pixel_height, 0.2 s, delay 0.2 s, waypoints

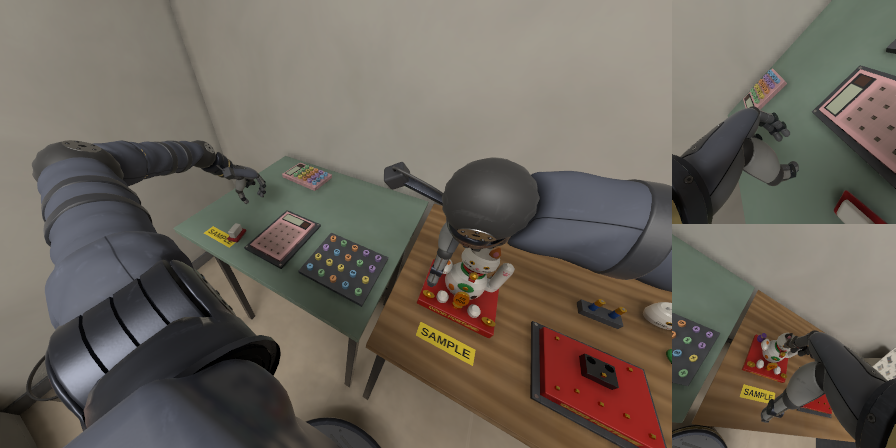R 195 329 258, 0 100 0, 67 0 74, 96, tips 15 -12 123, 21 106 124, 4 106 125, -13 107 122, -28 104 102. L -289 509 670, 0 100 0, -68 0 -74, 42, tips 15 -19 124, 24 -75 125, 6 -76 125, -10 -40 66, -22 -39 60. Base. Camera 599, 0 69 72, 100 0 0

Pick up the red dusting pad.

R447257270 L241205087500557499501t500500500i499500501m500499501r500501499l500499500 B501500500
